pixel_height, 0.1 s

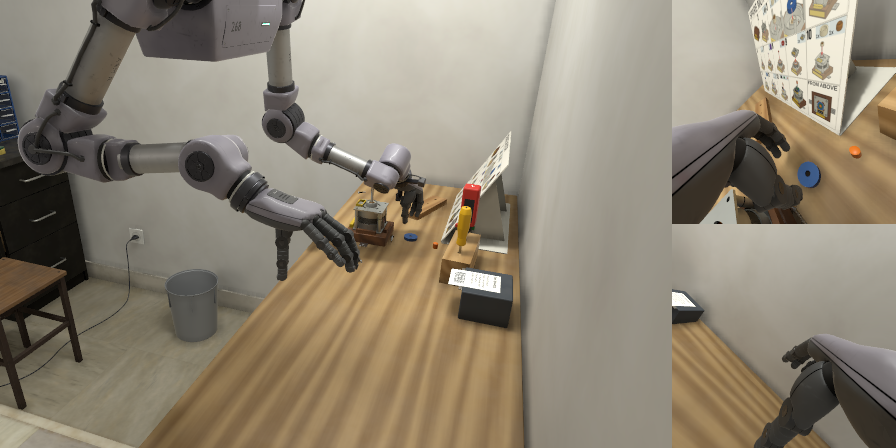R -19 371 664, 31 93 -18, 93 -34 -16, 96, tips 15 -12 123, 26 105 124, 5 106 125, -16 106 122, -40 102 103. L 239 581 1362, 0 100 0, -55 0 -84, 48, tips 15 -16 125, 23 -78 125, 5 -78 126, -11 -40 66, -27 -38 59. Base. Camera 658, 1 41 91, 100 -3 0

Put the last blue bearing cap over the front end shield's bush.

R316265287 L409220060500500500501t500500500m500500500r500500500l500500500 B500500500
